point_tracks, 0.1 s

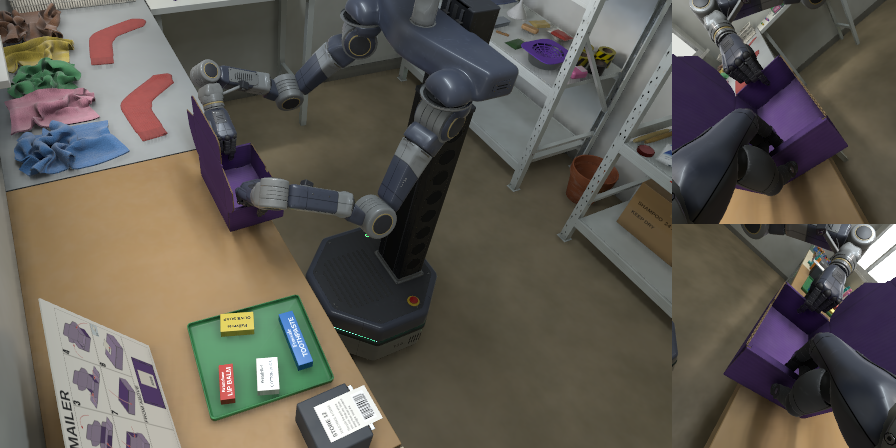R -314 -201 1584, -5 78 62, 46 57 -68, 0, tips 18 38 123, 16 56 125, 6 47 63, -10 43 56, -22 42 51. L -212 -37 1450, -17 59 79, 43 77 -48, 0, tips 18 -36 123, 17 -54 122, 7 -46 61, -10 -43 56, -22 -42 51. Base. Camera 1087, 10 -69 -72
0: (224.7, 117.3, 1.509)
1: (226.8, 152.6, 1.591)
2: (229.0, 155.9, 1.577)
3: (0.018, 0.038, 0.123)
4: (0.016, 0.056, 0.125)
5: (0.006, 0.047, 0.063)
6: (-0.010, 0.043, 0.056)
7: (-0.022, 0.042, 0.051)
10: (258.5, 180.0, 1.355)
11: (257.2, 212.0, 1.445)
12: (254.5, 206.3, 1.455)
13: (0.018, -0.036, 0.123)
14: (0.017, -0.054, 0.122)
15: (0.007, -0.046, 0.061)
16: (-0.010, -0.043, 0.056)
17: (-0.022, -0.042, 0.051)
base: (0.000, 0.000, 0.000)

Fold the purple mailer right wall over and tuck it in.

0: (224.3, 118.3, 1.510)
1: (226.6, 153.6, 1.592)
2: (228.8, 156.9, 1.578)
3: (0.024, 0.069, 0.108)
4: (0.021, 0.034, 0.114)
5: (0.006, 0.046, 0.063)
10: (258.4, 185.6, 1.368)
11: (257.7, 216.7, 1.458)
12: (255.0, 211.2, 1.468)
13: (0.019, -0.062, 0.111)
14: (0.021, -0.035, 0.112)
15: (0.007, -0.045, 0.062)
16: (-0.010, -0.044, 0.056)
17: (-0.021, -0.041, 0.051)
